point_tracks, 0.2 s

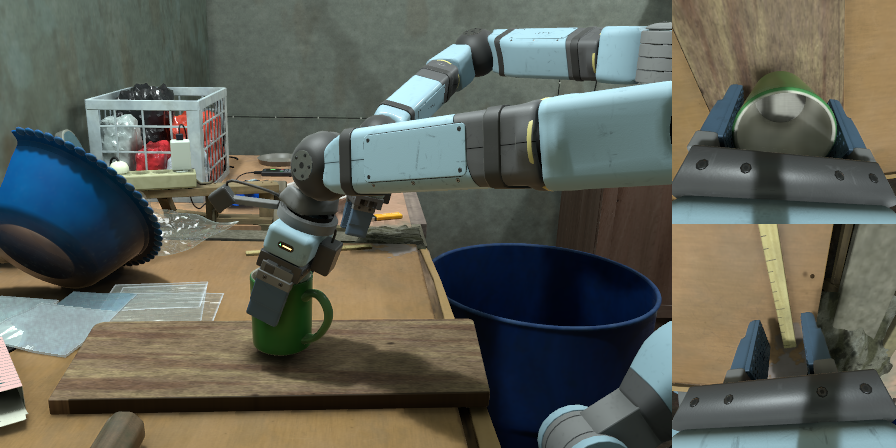R 33 5 1224, -26 94 24, -19 -29 94, 34. L -68 87 791, -33 87 37, 30 -27 91, 75. Camera 404, 1 -96 -29
0: (370.5, 163.5, 1.196)
1: (356.3, 229.9, 1.199)
2: (349.9, 221.3, 1.250)
10: (309.6, 207.5, 0.746)
11: (292.2, 281.2, 0.834)
12: (261.9, 310.9, 0.748)

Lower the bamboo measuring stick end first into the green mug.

0: (371.1, 169.7, 1.199)
1: (356.9, 235.9, 1.202)
2: (350.6, 227.1, 1.253)
10: (309.6, 213.5, 0.748)
11: (290.9, 287.9, 0.831)
12: (263.8, 314.8, 0.754)
